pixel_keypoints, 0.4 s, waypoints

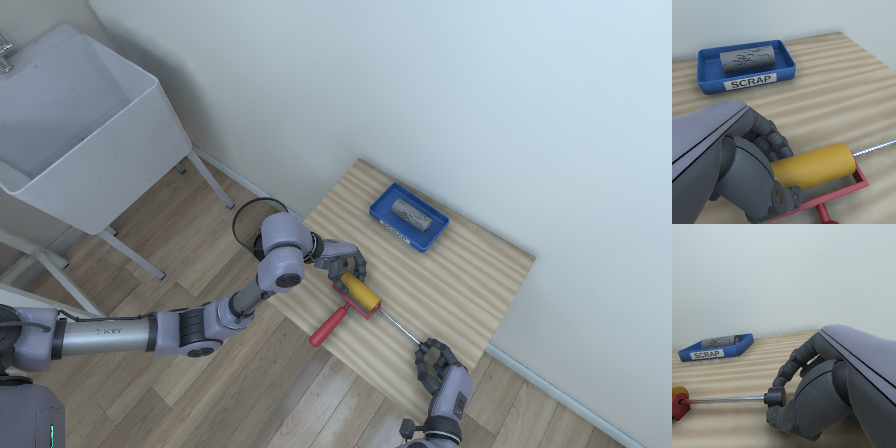R 189 261 731, -25 -37 89, 76 -65 -5, 9, tips 15 30 125, 22 62 126, 5 44 63, -12 43 56, -28 40 51. L 35 133 801, 28 83 48, -68 53 -52, 30, tips 15 -25 124, 23 -70 125, 5 -71 125, -12 -43 56, -28 -40 51. Base. Camera 802, -7 -45 -89

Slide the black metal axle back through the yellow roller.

R618751506582687504590677505t504512497i499488496m500500500r500500500l500499501 L500522500509593505519579495t503471490i499515496m500515495r500500500l500500500
